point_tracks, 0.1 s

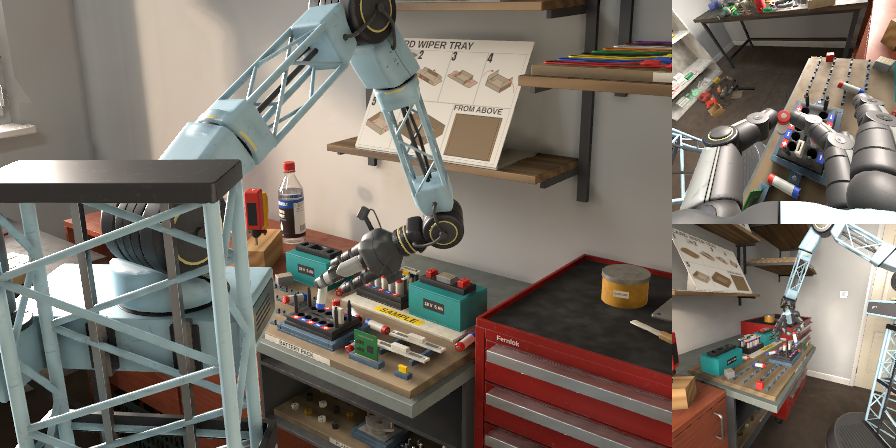R -17 117 1653, -83 44 35, 36 -6 93, 12, tips 0 -19 175, 30 98 176, 0 16 178, -30 95 176. Base. Camera 1633, -4 -95 -31
0: (375.1, 254.7, 1.611)
1: (324.0, 279.6, 1.638)
2: (329.6, 277.7, 1.668)
3: (0.000, -0.019, 0.175)
4: (0.030, 0.098, 0.176)
5: (0.000, 0.016, 0.178)
6: (-0.030, 0.095, 0.176)
base: (0.000, 0.000, 0.000)

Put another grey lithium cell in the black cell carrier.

0: (376.6, 260.4, 1.624)
1: (328.0, 288.9, 1.648)
2: (329.9, 285.8, 1.667)
3: (0.000, -0.005, 0.169)
5: (0.000, -0.009, 0.166)
